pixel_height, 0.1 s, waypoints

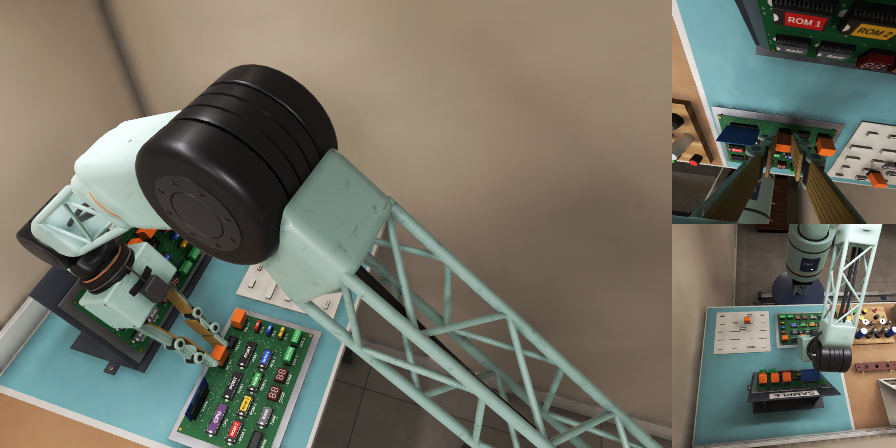R -243 843 394, 49 86 -15, 30 -1 95, 26. Camera 907, -1 77 64, 100 1 0

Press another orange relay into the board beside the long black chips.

R210350054500500502491
